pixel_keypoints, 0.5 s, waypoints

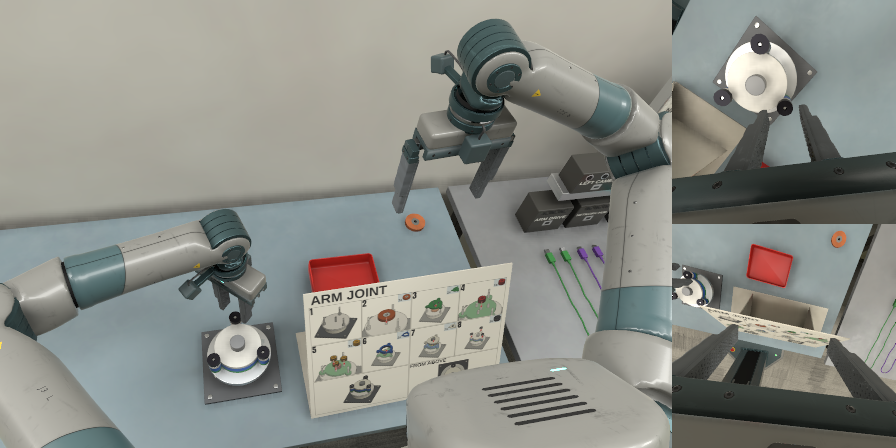R 165 -46 809, -9 59 80, 95 -18 24, 128. L -203 172 1016, -9 59 80, -86 -46 24, 44. Base. Camera 1079, 9 -59 -80

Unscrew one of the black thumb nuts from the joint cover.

L395595528389626525410648525 B500500500
